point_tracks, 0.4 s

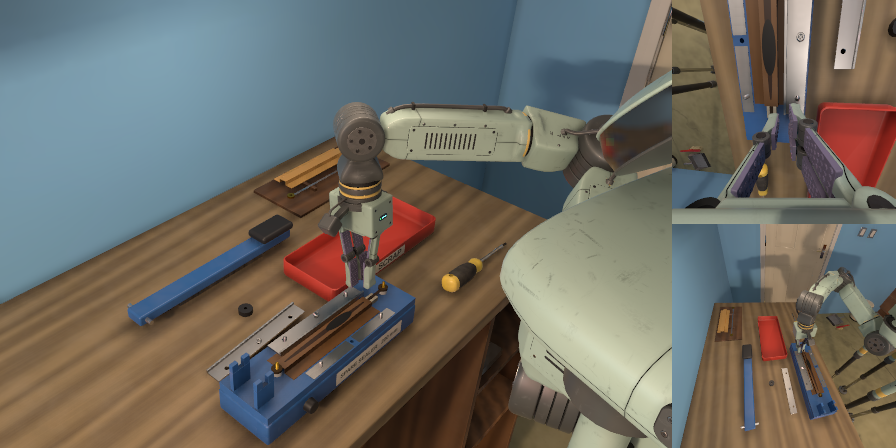R 44 81 1095, 5 86 50, -75 -30 59, 12. Base. Camera 793, 4 -82 -57
0: (360.1, 208.0, 1.034)
1: (370.1, 277.0, 1.085)
2: (354.6, 270.1, 1.104)
base: (0.000, 0.000, 0.000)

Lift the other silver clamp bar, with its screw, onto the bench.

0: (359.8, 209.0, 1.035)
1: (370.0, 277.9, 1.086)
2: (354.6, 271.0, 1.105)
